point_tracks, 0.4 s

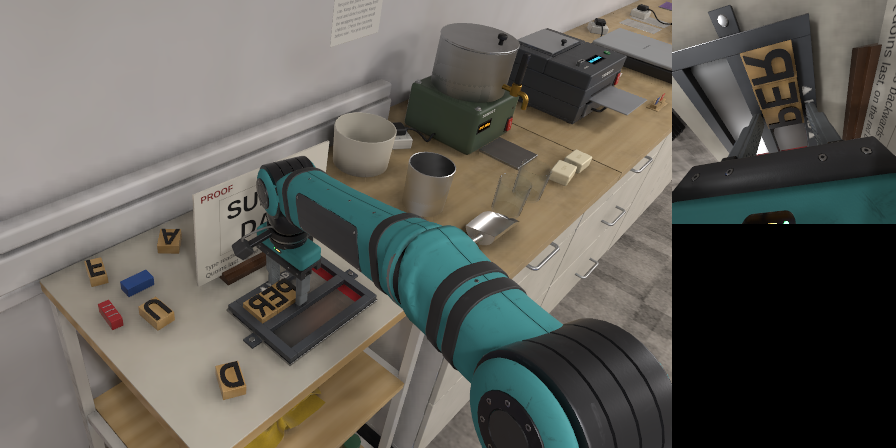R -86 112 1032, -7 76 65, -73 -48 49, 60. Camera 759, 11 -78 -61
0: (287.4, 236.0, 0.954)
1: (302.3, 298.1, 1.012)
2: (271.4, 274.1, 1.051)

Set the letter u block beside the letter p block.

0: (287.5, 233.0, 0.950)
1: (303.5, 296.3, 1.008)
2: (270.5, 270.9, 1.049)
